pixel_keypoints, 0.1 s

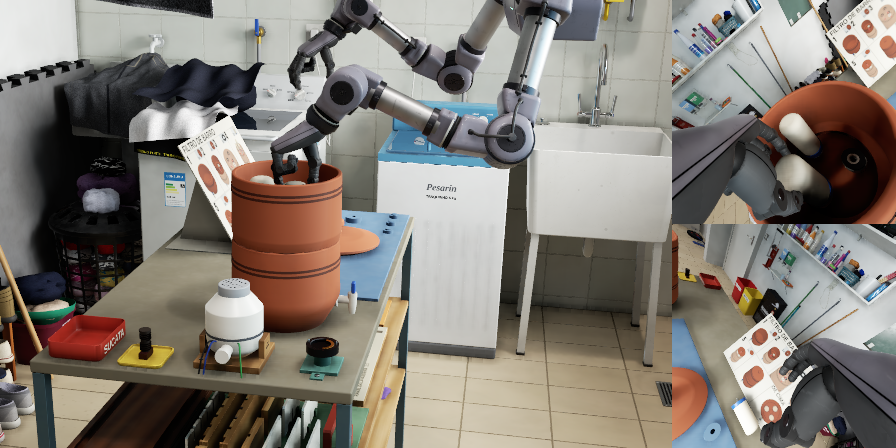R -59 -364 2450, -2 96 29, -95 7 -29, 66, tips 15 6 125, 24 87 126, 5 87 126, -11 40 66, -27 38 59. L -81 -72 1809, -1 96 28, 96 10 -27, 27, tips 15 -16 124, 23 -74 125, 5 -43 65, -12 -41 57, -27 -38 53. Base. Camera 754, 2 -96 -29

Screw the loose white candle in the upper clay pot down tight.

R477221500491290500462291501t500500500i500500500m500500500r500500500l500500500 L456352500462445498451441503t502481497i499516496m500499498r500500500l500500499 B500500500
